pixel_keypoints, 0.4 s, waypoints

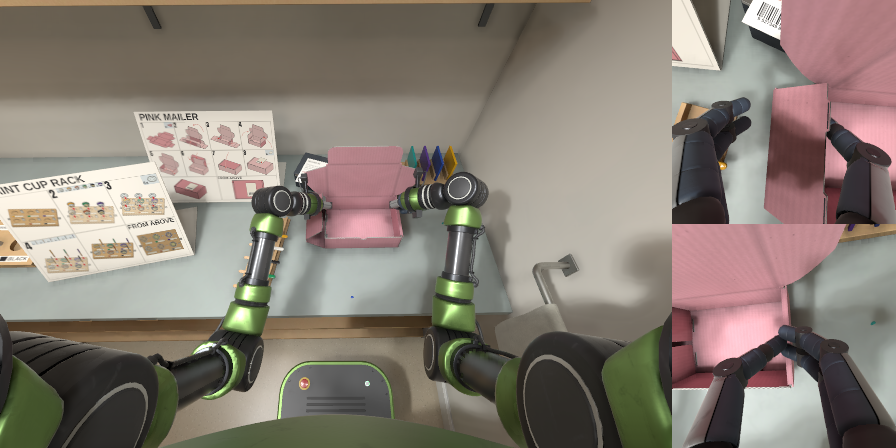R 197 -50 826, -8 10 99, 100 1 8, 0, tips 0 -6 144, 12 3 146, -12 3 146. L -79 -55 883, 0 -1 100, 100 -2 0, 72, tips 0 45 146, 12 -44 147, -12 -45 147. Base. Head 0 58. Camera 800, 0 -53 -85

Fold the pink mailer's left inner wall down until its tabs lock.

R579460507559476504567476505t500500500i500500500m500500500 L470470504490473504458474503t500501500i500500500m500500500 B500500500
